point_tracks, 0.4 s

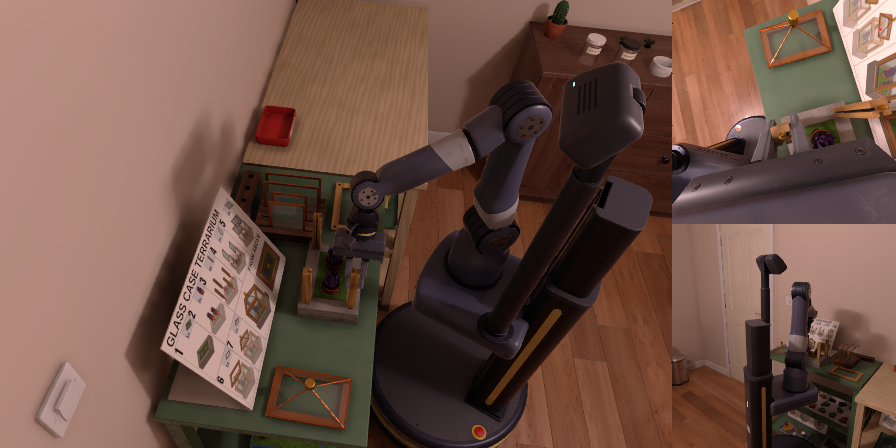R 42 131 1161, -10 90 42, -99 -13 3, 20. Base. Camera 1143, 5 -64 -77
0: (359.9, 233.4, 1.111)
1: (362.0, 281.6, 1.160)
2: (344.8, 279.3, 1.161)
base: (0.000, 0.000, 0.000)

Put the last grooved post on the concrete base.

0: (359.4, 236.2, 1.119)
1: (357.4, 283.4, 1.168)
2: (348.7, 282.3, 1.169)
